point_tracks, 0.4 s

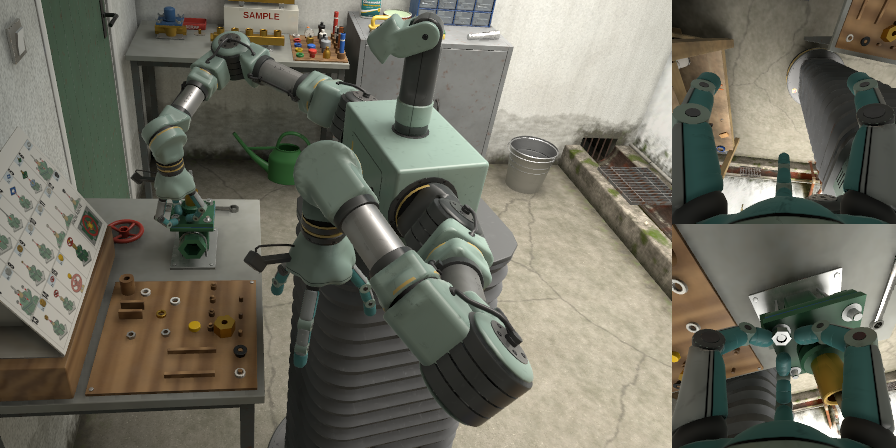R -375 -10 1451, -1 76 65, 62 -51 60, 25, tips 0 -21 133, 21 9 133, -16 9 132. L -29 132 858, -8 81 57, -73 -44 52, 142, tips 0 82 147, 71 -41 147, -71 -41 147. Base. Camera 967, 9 -81 -57
0: (172.6, 178.9, 1.373)
1: (173.7, 223.5, 1.438)
2: (188.1, 214.1, 1.465)
3: (0.000, -0.021, 0.133)
4: (0.021, 0.009, 0.133)
5: (-0.016, 0.009, 0.132)
10: (321.1, 249.3, 0.789)
11: (277.1, 286.9, 0.900)
12: (357.2, 346.2, 0.816)
13: (0.000, 0.082, 0.147)
14: (0.071, -0.041, 0.147)
15: (-0.071, -0.041, 0.147)
base: (0.000, 0.000, 0.000)

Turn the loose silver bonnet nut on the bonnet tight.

0: (166.1, 178.4, 1.371)
1: (169.0, 222.1, 1.439)
2: (180.7, 214.6, 1.460)
3: (0.000, -0.017, 0.131)
4: (0.012, 0.007, 0.129)
5: (-0.011, 0.006, 0.129)
10: (322.6, 248.7, 0.789)
11: (278.2, 286.5, 0.901)
12: (358.5, 345.8, 0.816)
base: (-0.001, 0.000, -0.001)
